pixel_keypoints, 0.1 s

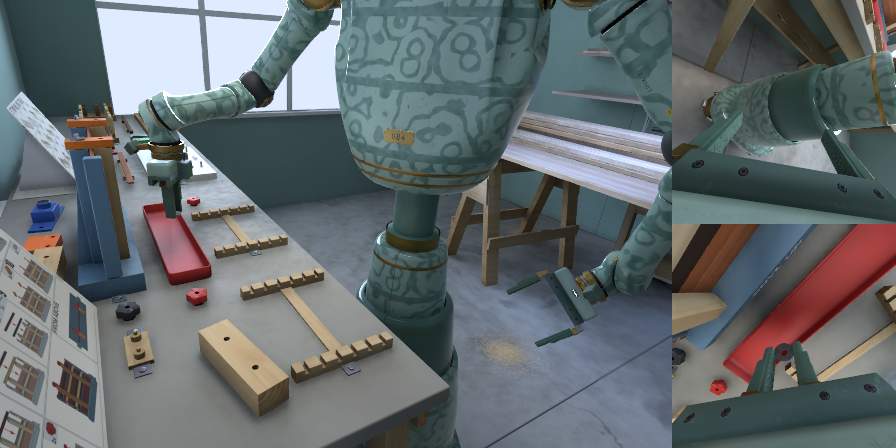R -362 -31 922, -5 92 40, 2 -40 92, 25. L 414 199 899, -80 49 35, -32 -83 45, 110. Base. Camera 1258, 4 -92 -39

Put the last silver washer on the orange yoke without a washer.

R332399499336480512340475488 L743599500 B495494452
